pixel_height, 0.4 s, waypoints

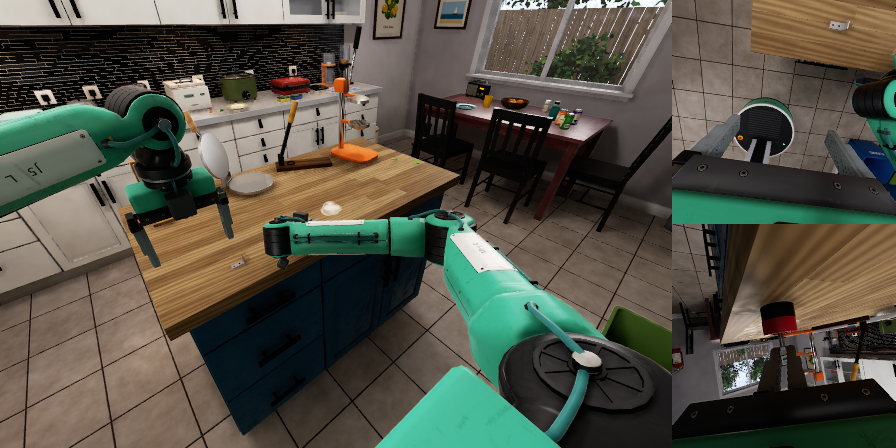R -71 495 698, 29 40 87, -95 -1 32, 8. L -243 311 375, 0 100 0, 79 0 61, 110. Camera 560, 0 58 81, 100 0 0

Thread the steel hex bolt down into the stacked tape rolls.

R311225052500500501492 L193243249
